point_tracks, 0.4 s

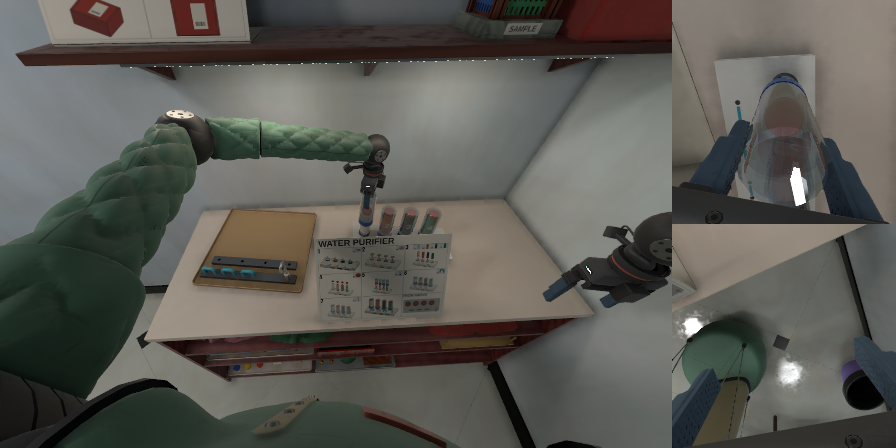R 538 164 526, 0 68 74, 99 9 -8, 110. L 122 -88 882, 0 68 73, 35 -69 64, 56. Base. Head 7 47. Camera 818, 0 -68 -74
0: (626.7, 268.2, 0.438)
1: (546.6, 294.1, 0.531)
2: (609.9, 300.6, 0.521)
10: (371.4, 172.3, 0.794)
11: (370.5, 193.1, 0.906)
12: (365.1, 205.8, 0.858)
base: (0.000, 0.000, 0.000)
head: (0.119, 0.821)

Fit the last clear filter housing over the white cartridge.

0: (626.5, 268.4, 0.438)
1: (546.4, 294.2, 0.532)
2: (609.8, 300.7, 0.521)
10: (369.4, 185.3, 0.835)
11: (368.3, 204.7, 0.943)
12: (364.0, 215.2, 0.904)
